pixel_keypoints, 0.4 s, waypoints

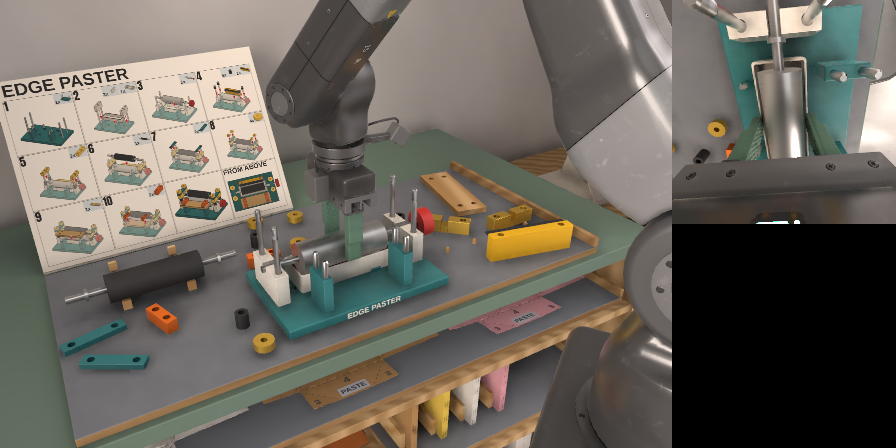R 9 24 850, 4 88 48, 47 41 -79, 51. Base. Camera 1319, -4 -88 -48

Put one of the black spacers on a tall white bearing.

R508351486499460488523489486
